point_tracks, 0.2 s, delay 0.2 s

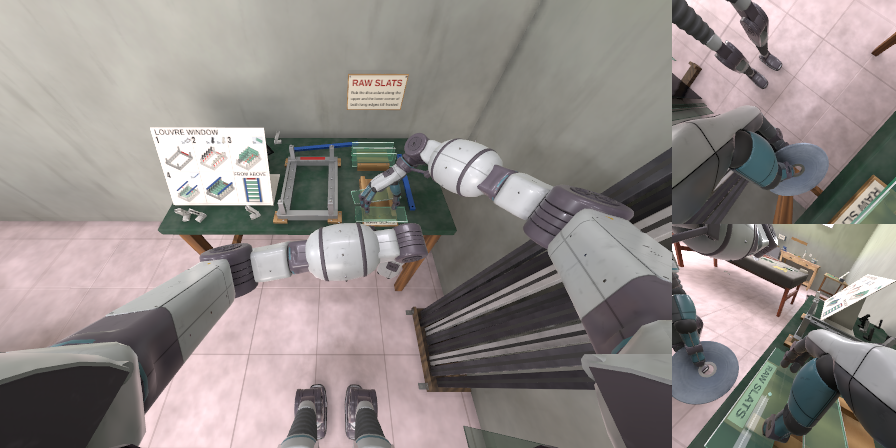R 174 -69 885, 0 74 68, -99 7 -8, 89, tips 24 1 153, 34 111 155, 10 111 153. L 190 107 813, 23 -21 95, 21 -94 -26, 0, tips 24 -46 153, 33 -66 154, 10 -63 152. Base. Head 0 54. Camera 727, 0 -58 -81
0: (383.5, 179.1, 0.804)
1: (392.4, 204.6, 0.890)
2: (365.4, 206.4, 0.881)
3: (0.024, 0.001, 0.153)
4: (0.034, 0.111, 0.155)
5: (0.010, 0.111, 0.153)
10: (386.9, 265.3, 0.699)
11: (388.0, 250.0, 0.810)
12: (386.5, 255.0, 0.815)
13: (0.024, -0.046, 0.153)
14: (0.033, -0.066, 0.154)
15: (0.010, -0.063, 0.152)
base: (0.000, 0.000, 0.000)
head: (0.002, 0.951)

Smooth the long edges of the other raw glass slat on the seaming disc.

0: (383.5, 184.9, 0.825)
1: (391.5, 209.8, 0.909)
2: (366.0, 211.3, 0.899)
3: (0.021, 0.005, 0.153)
5: (0.009, 0.111, 0.155)
10: (386.8, 263.3, 0.703)
11: (388.0, 249.2, 0.815)
12: (386.5, 254.3, 0.820)
13: (0.016, -0.076, 0.140)
14: (0.030, -0.053, 0.149)
15: (0.008, -0.053, 0.148)
